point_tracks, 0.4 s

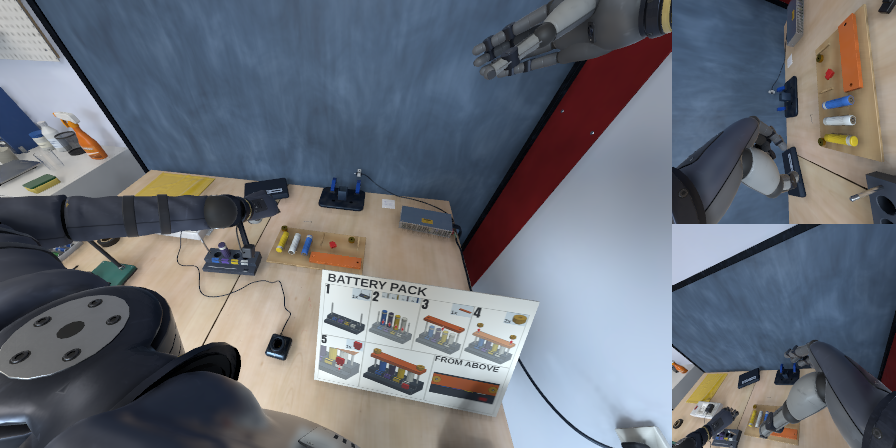R 211 -228 319, -78 23 58, 29 -69 67, 96, tips 15 -12 123, 21 106 124, 4 106 125, -13 107 122, -28 104 102. L -220 -22 704, -34 17 92, -83 41 -38, 22, tips 15 -21 124, 15 -73 126, 6 -44 74, -10 -40 66, -22 -39 60. Base. Head 29 46. Camera 680, 0 -70 -72
0: (615.9, -12.2, 0.250)
1: (494.1, 68.8, 0.280)
2: (481.5, 50.9, 0.358)
3: (0.015, -0.012, 0.123)
4: (0.021, 0.106, 0.124)
5: (0.004, 0.106, 0.125)
6: (-0.013, 0.107, 0.122)
7: (-0.028, 0.104, 0.102)
10: (265.5, 206.6, 0.593)
11: (256.4, 218.7, 0.696)
12: (269.4, 213.3, 0.712)
13: (0.015, -0.021, 0.124)
14: (0.015, -0.073, 0.126)
15: (0.006, -0.044, 0.074)
16: (-0.010, -0.040, 0.066)
17: (-0.022, -0.039, 0.060)
base: (0.000, 0.000, 0.000)
head: (0.498, 0.798)

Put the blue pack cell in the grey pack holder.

0: (615.9, -12.0, 0.250)
1: (494.2, 68.8, 0.281)
2: (481.6, 51.0, 0.358)
10: (278.9, 208.7, 0.606)
11: (274.9, 218.0, 0.719)
12: (288.4, 215.1, 0.727)
13: (0.014, -0.022, 0.124)
15: (0.006, -0.043, 0.074)
17: (-0.021, -0.039, 0.059)
